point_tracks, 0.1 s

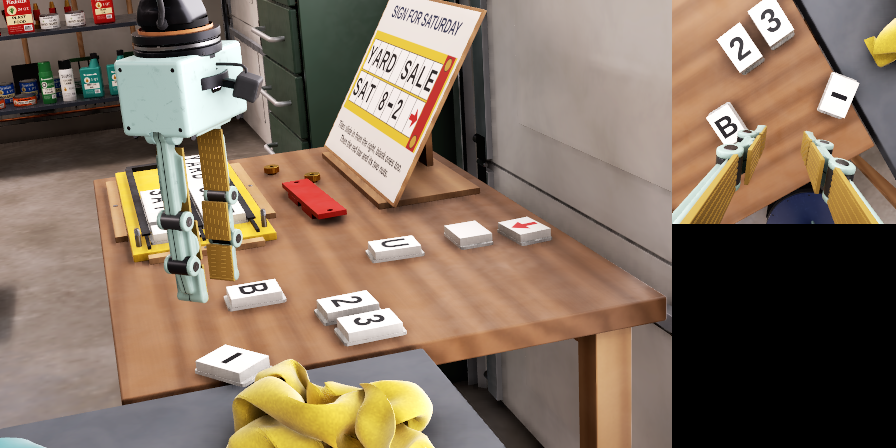R -141 49 1132, 8 94 32, -43 32 -84, 52. Camera 456, -9 -95 -30
0: (192.1, 162.2, 1.094)
1: (222.8, 256.3, 1.162)
2: (187.9, 280.0, 1.102)

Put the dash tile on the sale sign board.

0: (202.0, 173.7, 1.044)
1: (236.8, 273.2, 1.108)
2: (194.1, 296.9, 1.051)
